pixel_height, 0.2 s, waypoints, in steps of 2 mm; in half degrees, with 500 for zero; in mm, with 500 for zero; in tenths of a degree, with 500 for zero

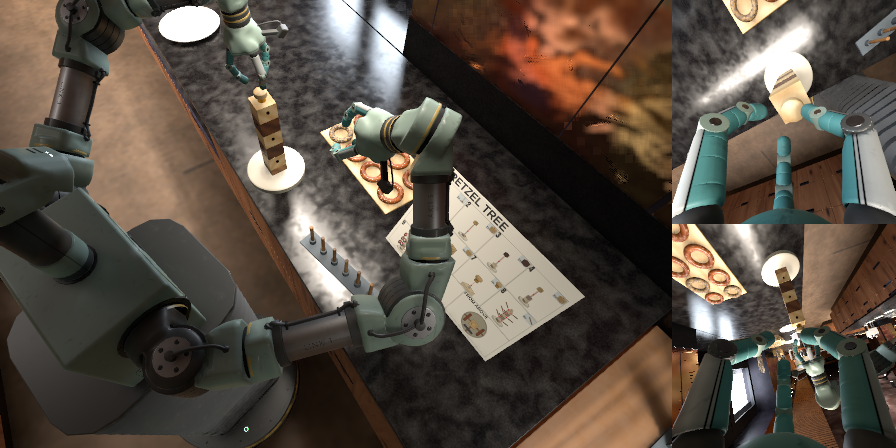R 31 559 517, -46 68 57, -82 -58 3, 38, tips 0 -21 147, 26 15 147, -26 15 147. L -194 625 781, 9 100 2, 53 -3 -85, 45, tips 0 30 147, 26 -15 146, -26 -15 147. Base. Camera 1888, 1 87 50, 100 -1 0

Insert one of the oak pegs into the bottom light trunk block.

R348169633492475479487t500508497i491495497m509495497 L253068637505506487499t500500500i500500500m500500500 B500500500
